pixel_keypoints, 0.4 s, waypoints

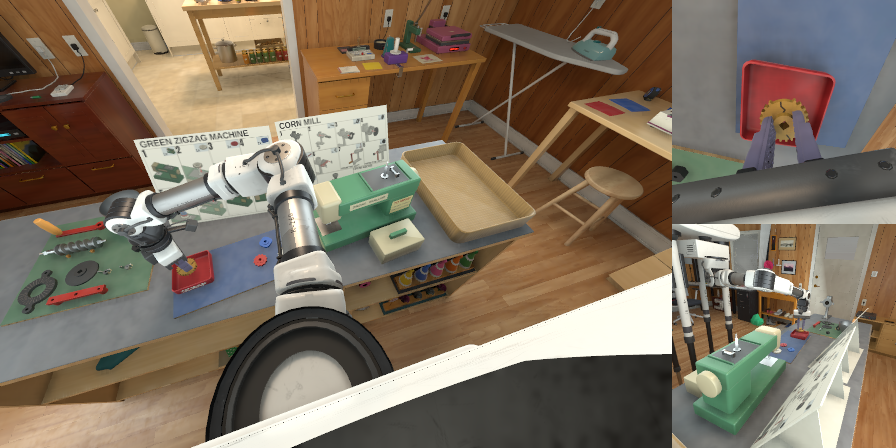R -445 118 658, -1 60 80, 72 56 -41, 21. Base. Camera 671, 0 -60 -80

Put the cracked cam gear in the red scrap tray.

R328532526350560516353566529 B500500500
